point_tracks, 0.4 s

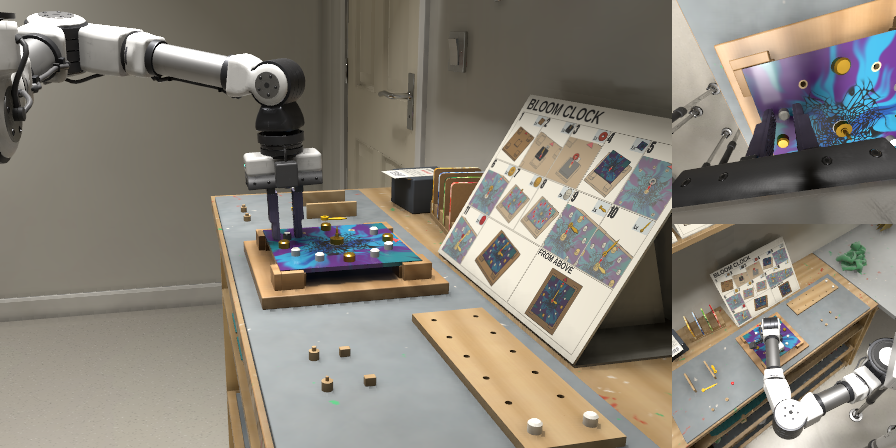R -76 9 1052, 4 96 29, 98 -10 20, 23. Base. Camera 1182, 0 -96 -27
0: (281.0, 152.2, 1.018)
1: (272.2, 230.6, 1.048)
2: (299.5, 227.7, 1.056)
base: (0.000, 0.000, 0.000)

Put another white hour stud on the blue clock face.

0: (291.5, 140.2, 0.982)
1: (278.3, 221.8, 1.012)
2: (311.9, 218.9, 1.022)
